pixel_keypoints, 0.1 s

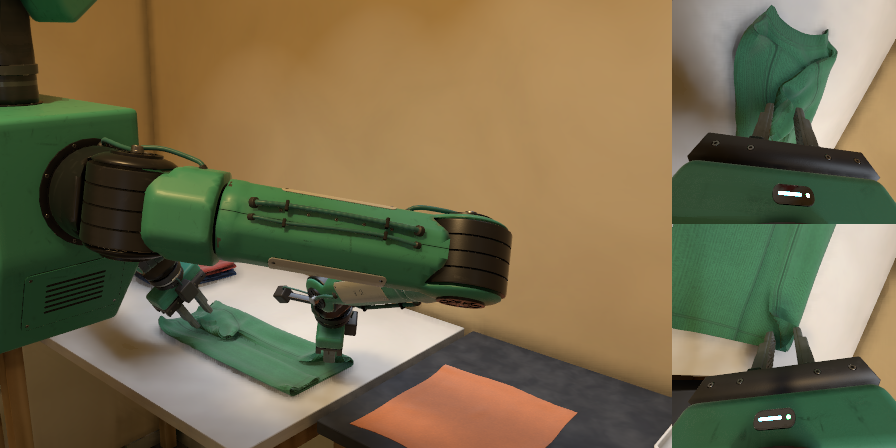R -11 234 1322, -4 64 76, 9 -76 64, 28. L -282 189 1458, 37 68 63, 56 -71 43, 30. Base. Camera 631, 1 -96 -28

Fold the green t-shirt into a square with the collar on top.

R495614494492691487494655492 L333564494370609494351638490
